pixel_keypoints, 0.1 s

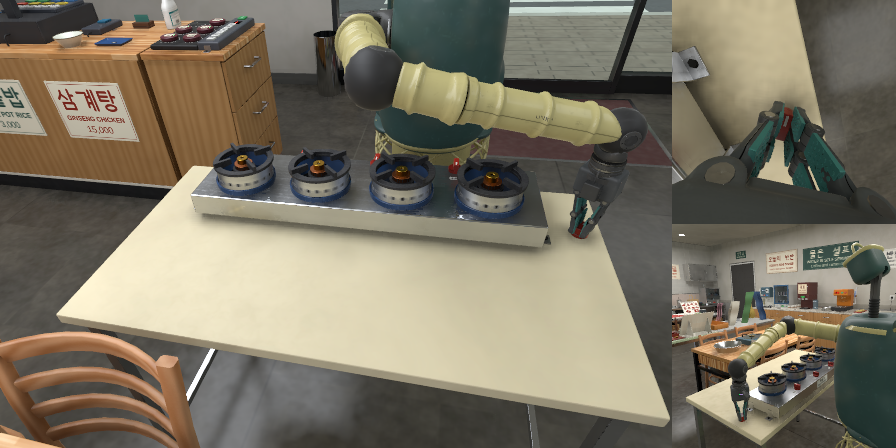R 556 1 967, 5 78 63, 68 43 -60, 12. Base. Camera 665, -6 -78 -62

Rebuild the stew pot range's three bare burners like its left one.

R763428495740493492749498499 B500500500
